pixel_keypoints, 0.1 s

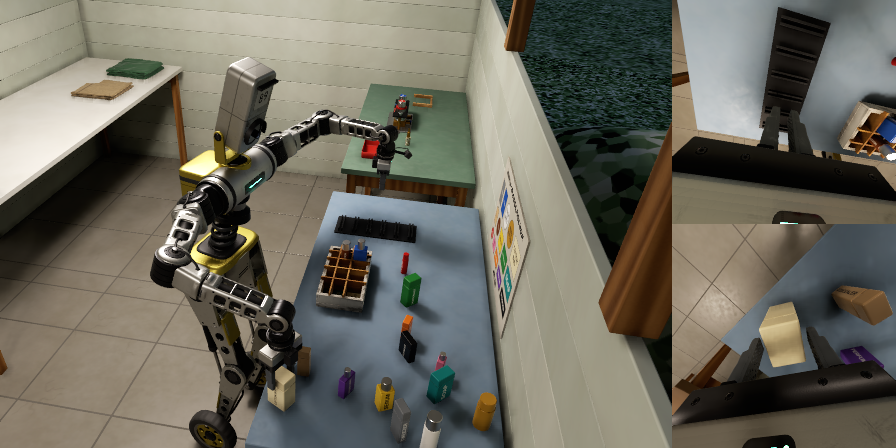R -141 392 1396, -5 84 54, 61 -40 68, 61. L 177 -147 2072, -5 84 54, -16 53 -83, 13. Base. Camera 1189, 5 -84 -54

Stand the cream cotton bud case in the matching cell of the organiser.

R444675500438735507451717493 L548399500544444500545438500
